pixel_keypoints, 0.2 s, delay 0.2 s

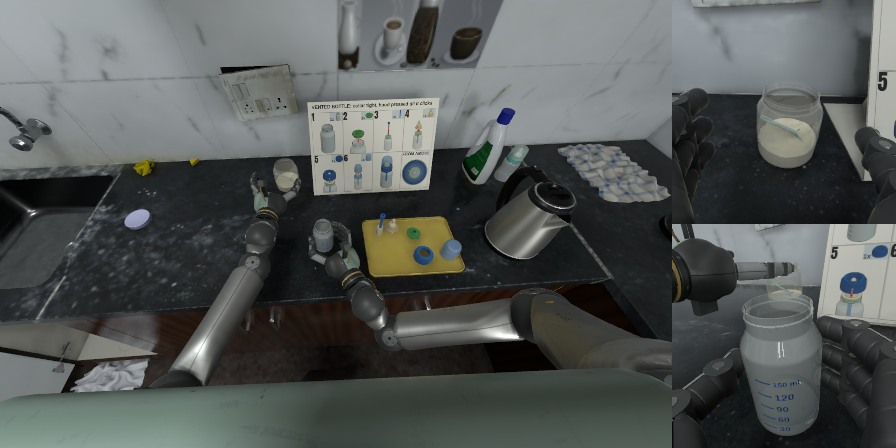R -34 33 723, -47 -66 59, 88 -38 28, 52, tips 0 -37 145, 23 32 146, 0 34 147, -23 34 147. L -188 -133 804, 1 -72 69, 100 2 0, 112, tips 0 66 145, 23 -64 147, 0 -63 147, -23 -64 147. Base. Head -2 54. Camera 675, 0 -59 -81

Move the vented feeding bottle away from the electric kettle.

R507564507479523510496511504t500510498i500495499m500494499r500494499 L438475514467438513423437513t500500500i500500500m500500500r500500501 B500500500
